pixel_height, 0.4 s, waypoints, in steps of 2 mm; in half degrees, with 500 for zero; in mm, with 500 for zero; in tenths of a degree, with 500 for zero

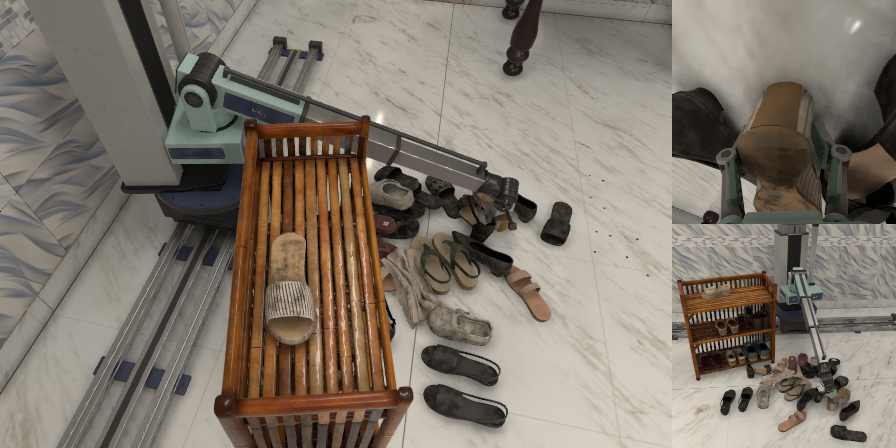R 615 1356 1076, 18 95 26, -94 24 -23, 63. Base. Camera 1386, 0 79 61, 100 0 0

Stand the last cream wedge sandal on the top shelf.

R505190096501499500490 B500500500
